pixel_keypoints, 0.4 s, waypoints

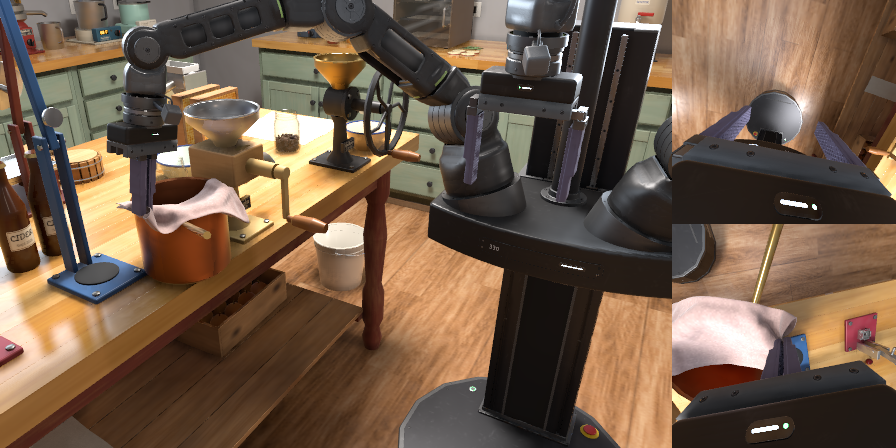R -333 -30 955, -12 94 30, -47 21 -86, 3. L 239 -56 742, 0 89 45, -86 -22 45, 110. Camera 1427, 0 -89 -45

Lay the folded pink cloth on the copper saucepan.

R306371496313471503297478489 L690302500630423500728450500
